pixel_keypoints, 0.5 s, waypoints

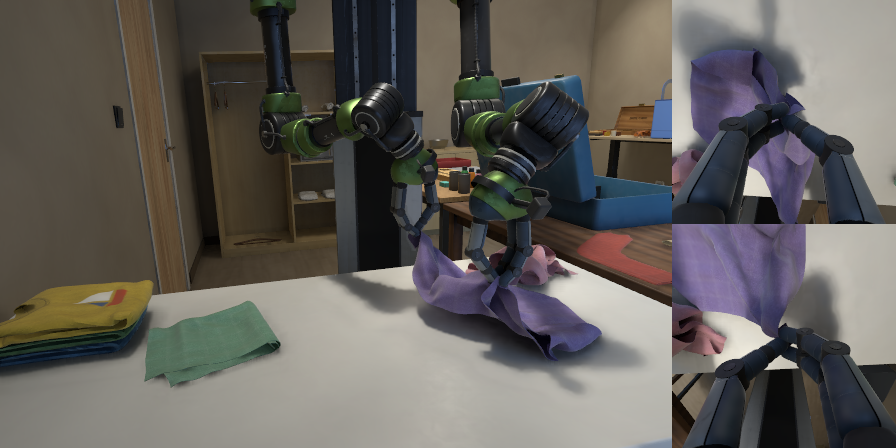R 154 7 832, 5 97 24, -97 10 -21, 0, tips 0 -4 144, 12 4 146, -12 3 146. L 240 75 635, 5 97 24, -97 10 -21, 0, tips 0 6 145, 12 -3 146, -12 -5 147. Base. Camera 1149, -4 -97 -24

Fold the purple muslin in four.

R577370484t500521487i500483491m500482491 L664399479t500476486i500518491m500520490 B500500500
